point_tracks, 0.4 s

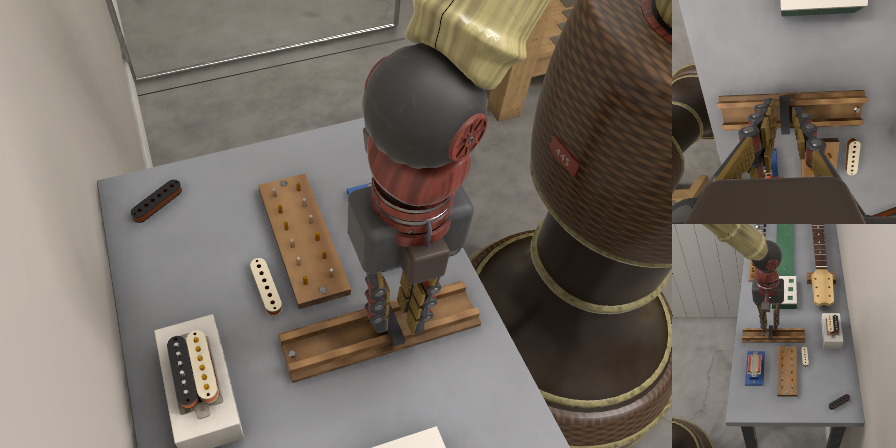R 60 86 673, 0 59 80, -95 25 -18, 21. Camera 644, 0 -60 -80
0: (404.5, 240.5, 0.576)
1: (413.9, 303.8, 0.676)
2: (375.6, 315.1, 0.669)

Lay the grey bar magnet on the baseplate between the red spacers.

0: (405.0, 251.5, 0.579)
1: (411.8, 306.8, 0.683)
2: (373.9, 318.1, 0.675)
